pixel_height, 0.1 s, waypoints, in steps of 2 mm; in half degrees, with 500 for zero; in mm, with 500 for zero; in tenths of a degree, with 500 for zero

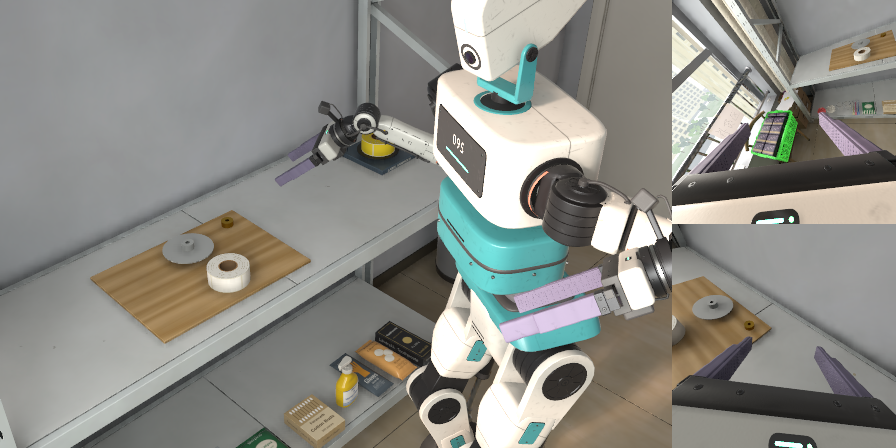R -127 1030 1793, -77 62 16, 20 -1 98, 116. L 235 678 797, -86 50 11, 33 39 86, 128. Base. Camera 1904, 0 56 83, 100 0 0

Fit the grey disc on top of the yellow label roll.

R248188431499479499500 L518314613 B501500500
